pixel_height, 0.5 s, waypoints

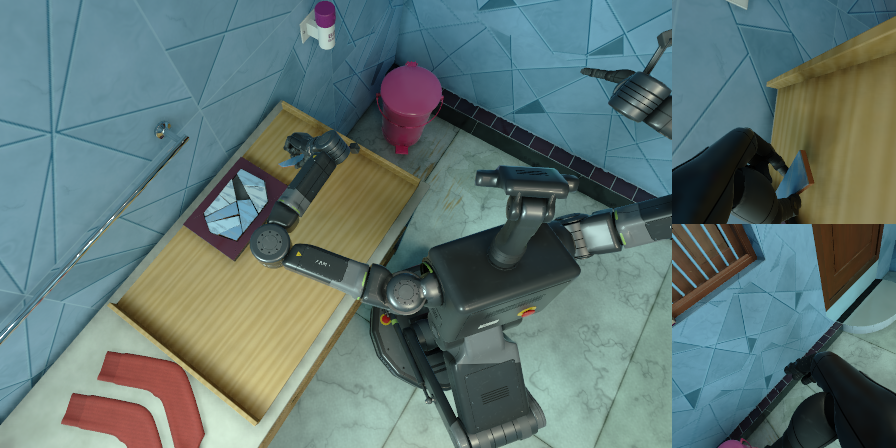R 609 737 619, -19 59 78, 96 29 2, 96, tips 15 -12 123, 21 106 124, 4 106 125, -13 107 122, -28 104 102. L -156 1046 584, -50 84 -20, 36 0 -93, 13, tips 15 -26 124, 15 -65 126, 6 -44 69, -10 -40 61, -21 -40 55. Base. Camera 1103, -3 94 33, 100 3 0

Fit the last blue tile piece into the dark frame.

R606075367 L281163071495539521487t500490497i501509497m500500495r500498496l500498496 B500500500
